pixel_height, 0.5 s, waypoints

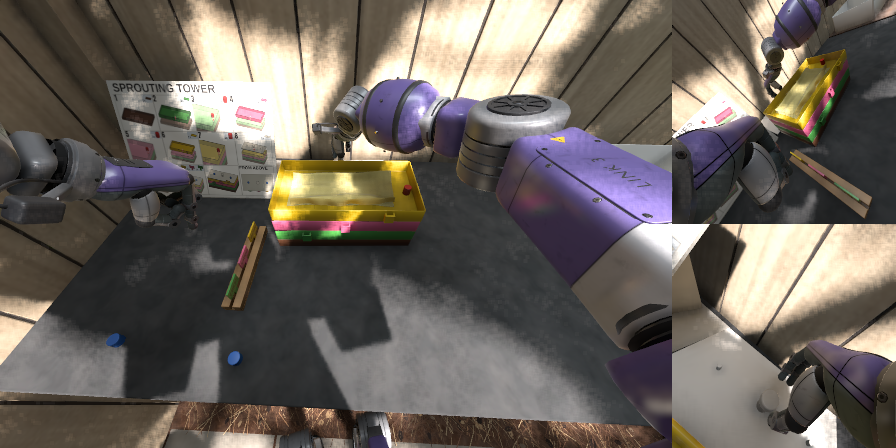R 9 410 580, -1 100 1, -13 -1 99, 46, tips 15 16 124, 24 77 125, 6 78 126, -10 40 66. L -242 289 236, -3 100 -2, -50 -3 -86, 0, tips 21 -44 80, 18 -47 124, 6 -44 74, -10 -41 67. Base. Camera 480, 0 78 63, 100 0 0

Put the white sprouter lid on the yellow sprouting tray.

R336159071500503499499t500500500i500500500m500500499r500500500 L189222191t500500500i500499501m500500500r500500500 B500500500
